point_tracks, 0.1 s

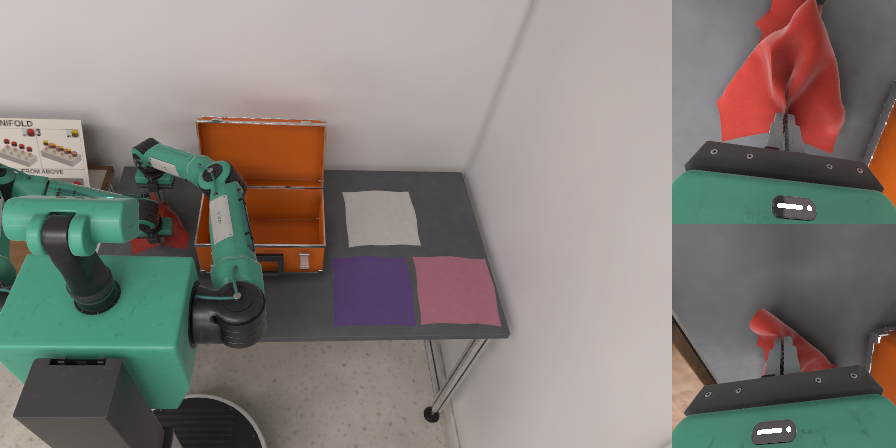R -586 -85 1663, -8 63 77, 100 4 7, 2. L -572 48 1612, -12 37 92, 98 -7 16, 5. Base. Camera 1329, 8 -64 -77
0: (153.1, 172.2, 1.571)
1: (156.9, 197.4, 1.662)
2: (163.7, 197.7, 1.664)
10: (151.0, 224.2, 1.501)
11: (163.1, 237.5, 1.614)
12: (155.2, 238.1, 1.610)
base: (0.000, 0.000, 0.000)

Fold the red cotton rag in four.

0: (153.0, 171.9, 1.570)
1: (157.2, 197.2, 1.662)
2: (163.3, 197.4, 1.664)
10: (151.2, 224.7, 1.503)
11: (163.4, 238.1, 1.615)
12: (155.1, 238.7, 1.611)
